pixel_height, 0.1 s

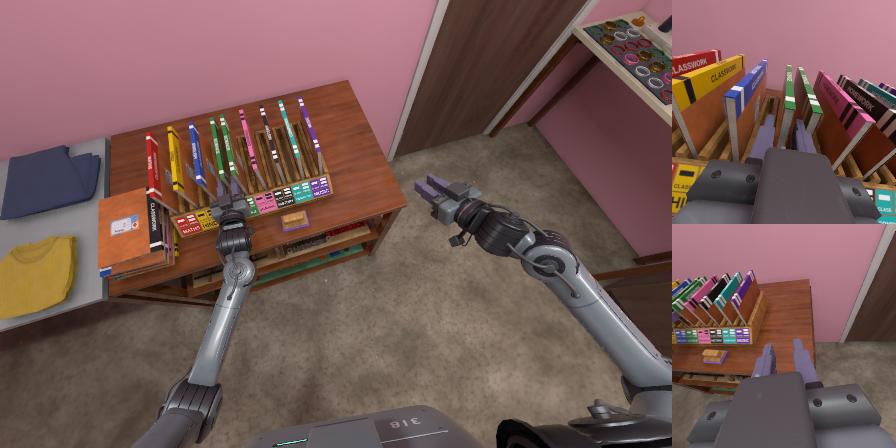R 224 533 315, -44 43 79, 87 0 49, 28. L -325 637 378, -31 13 94, 95 0 31, 28. Base. Camera 789, 0 93 36, 100 0 0

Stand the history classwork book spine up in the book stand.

R424183256 L227183154 B500500500
